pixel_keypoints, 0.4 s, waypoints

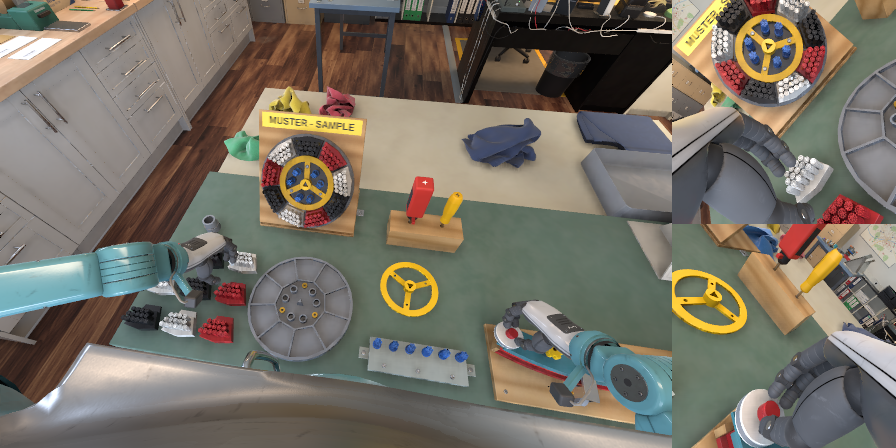R 365 219 561, 0 55 84, -11 -83 55, 18, tips 15 31 124, 24 63 125, 6 64 126. L -249 97 609, 0 57 82, -31 78 -54, 38, tips 15 -20 124, 23 -73 125, 7 -73 125. Base. Camera 681, 0 -58 -82

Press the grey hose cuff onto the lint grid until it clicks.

R727629455690672460680638467t500499500i500501500m500500500 L365522500t500499500i500499501m500500500 B500501500
